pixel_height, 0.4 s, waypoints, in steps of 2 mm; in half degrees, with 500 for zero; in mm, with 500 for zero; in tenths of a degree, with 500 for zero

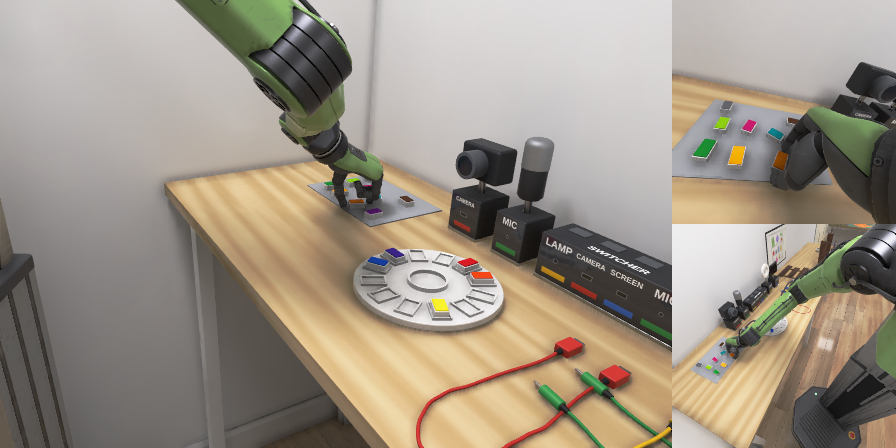R 53 375 961, -2 95 31, 98 -5 21, 22, tips 15 21 125, 15 73 125, 6 43 74, -10 40 66. Base. Camera 1245, 1 41 91, 100 -3 0

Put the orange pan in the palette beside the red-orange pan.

R356198435500500500478t500509500i500491500m500500501r500499500 B500500500
